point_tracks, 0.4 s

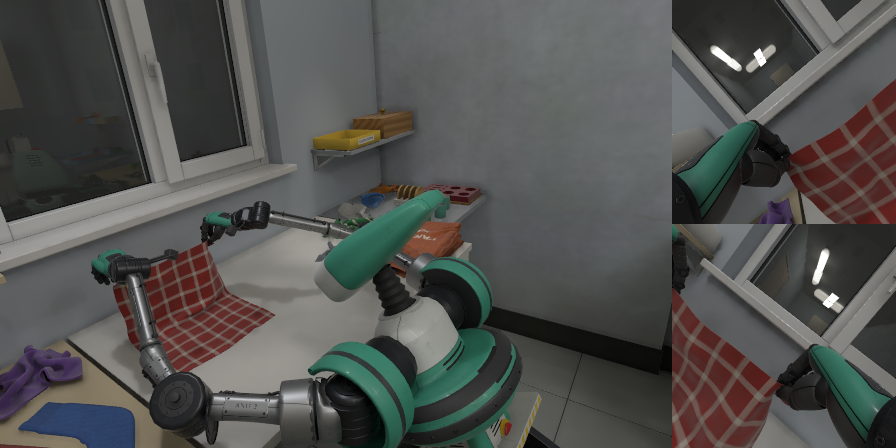R -399 55 1266, -49 71 51, -79 -61 9, 0, tips 13 44 124, 21 50 126, 4 52 126, -13 47 122, -28 49 110. L -566 143 1071, -36 63 69, 60 72 -35, 0, tips 15 -51 120, 21 -57 126, 4 -51 124, -13 -49 122, -27 -51 110. Base. Camera 1442, -9 -93 -35
0: (219.3, 212.7, 1.205)
1: (208.2, 242.7, 1.265)
2: (203.3, 238.7, 1.267)
3: (0.013, 0.044, 0.124)
4: (0.021, 0.050, 0.126)
5: (0.004, 0.052, 0.126)
6: (-0.013, 0.047, 0.122)
7: (-0.028, 0.049, 0.110)
10: (117.9, 250.7, 0.989)
11: (119.8, 280.6, 1.068)
12: (116.6, 274.7, 1.075)
13: (0.015, -0.051, 0.120)
14: (0.021, -0.057, 0.126)
15: (0.004, -0.051, 0.124)
16: (-0.013, -0.049, 0.122)
17: (-0.027, -0.051, 0.110)
base: (0.000, 0.000, 0.000)

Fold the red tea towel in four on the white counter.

0: (227.7, 220.7, 1.186)
1: (218.4, 251.9, 1.246)
2: (213.3, 248.1, 1.249)
3: (0.019, 0.074, 0.109)
4: (0.019, 0.033, 0.118)
5: (0.005, 0.042, 0.121)
7: (-0.027, 0.049, 0.110)
10: (127.8, 260.4, 0.973)
11: (130.2, 292.0, 1.049)
12: (126.9, 286.2, 1.056)
13: (0.019, -0.067, 0.112)
14: (0.020, -0.038, 0.118)
15: (0.005, -0.047, 0.122)
